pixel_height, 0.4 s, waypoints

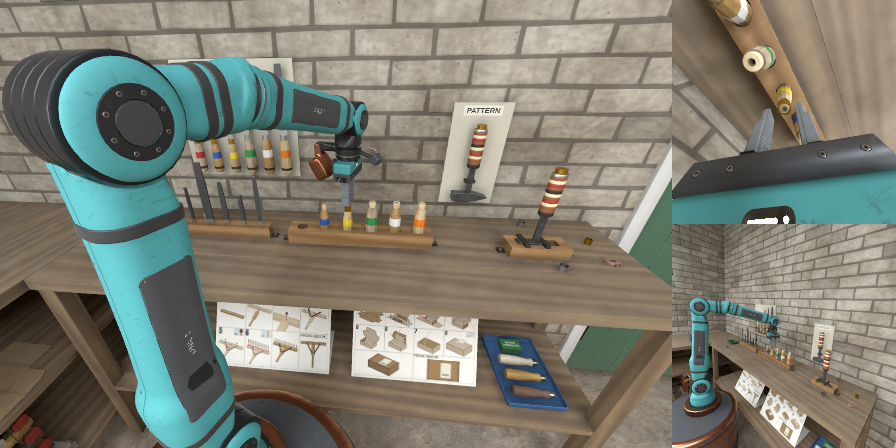R 30 365 789, 0 100 0, -35 0 -93, 31. Camera 507, -1 49 87, 100 1 0

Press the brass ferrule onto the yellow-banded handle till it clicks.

R347197145499499500478
